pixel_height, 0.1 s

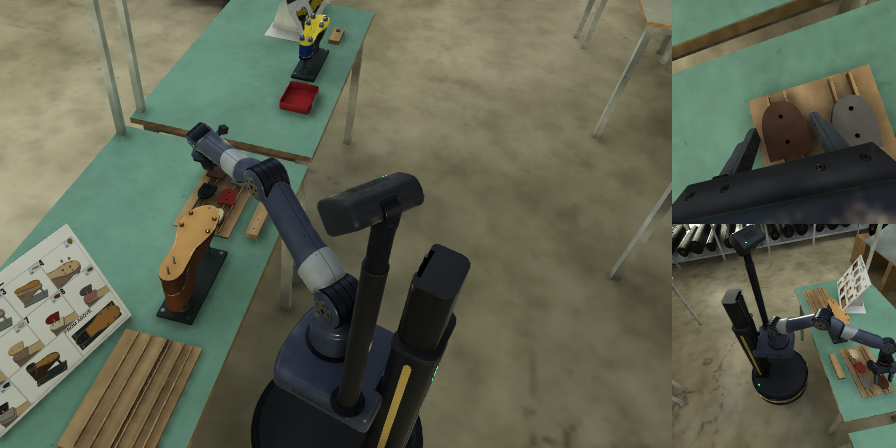R -286 1284 1470, 11 90 43, 97 -1 -24, 70. Base. Camera 1318, 6 72 69, 100 -8 0

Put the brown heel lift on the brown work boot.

R217167034 B500500500
